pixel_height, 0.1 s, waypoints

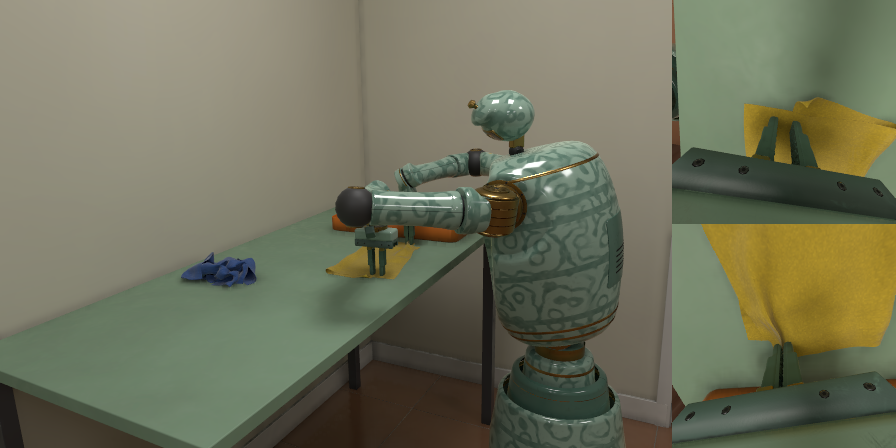R 213 534 1871, 0 100 1, -92 0 38, 2. L 90 534 1584, 0 100 0, -89 0 46, 18. Base. Camera 548, -1 24 97, 100 5 0

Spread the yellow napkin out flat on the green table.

R409240012500500499498 L377270011500500500499 B500501500
